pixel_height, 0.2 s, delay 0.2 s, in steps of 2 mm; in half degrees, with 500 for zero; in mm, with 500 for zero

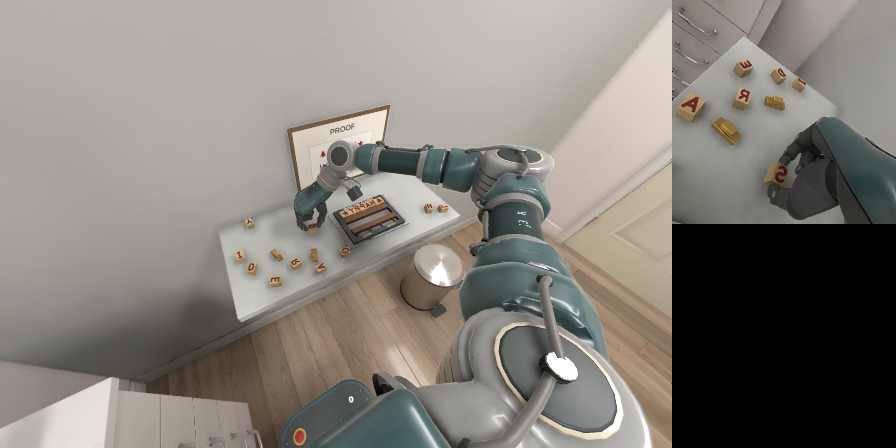R -69 500 413, 0 100 0, -93 1 -36, 10, tips 15 30 124, 16 66 125, 6 44 73, -10 40 65, -21 39 59. Camera 1380, 0 77 64, 100 0 0

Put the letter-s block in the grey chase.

R316217455500523500490t501511497i501490498m500500496r500500495l501500496
